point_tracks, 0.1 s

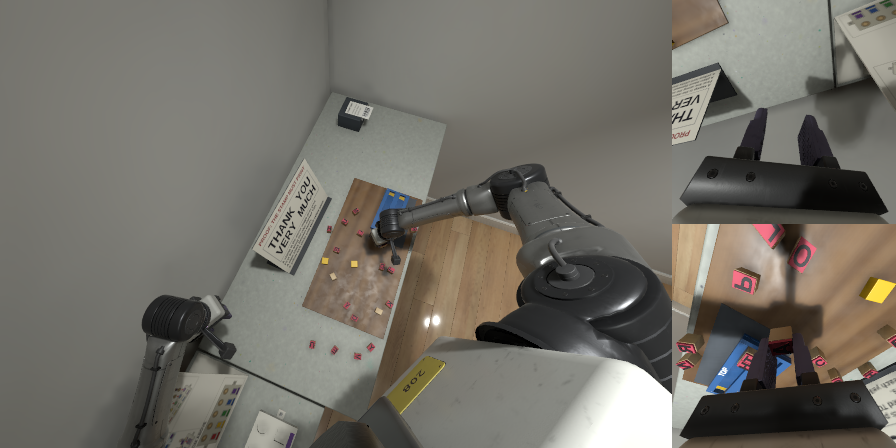R 171 61 929, -1 36 93, -92 37 -15, 23. L -299 236 624, 0 36 93, -77 60 -23, 40. Base. Head -40 69. Camera 965, 0 -36 -93
0: (387.4, 228.3, 0.817)
1: (386.0, 237.1, 0.932)
2: (375.8, 241.5, 0.925)
10: (189.2, 317.0, 0.513)
11: (204.5, 326.0, 0.617)
12: (225.7, 309.5, 0.632)
base: (0.000, 0.000, 0.000)
head: (-0.694, 1.199)

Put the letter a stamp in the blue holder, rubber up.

0: (396.7, 216.2, 0.816)
1: (390.0, 227.8, 0.929)
2: (384.8, 228.3, 0.927)
10: (189.3, 316.9, 0.513)
11: (204.7, 325.9, 0.618)
12: (225.9, 309.4, 0.632)
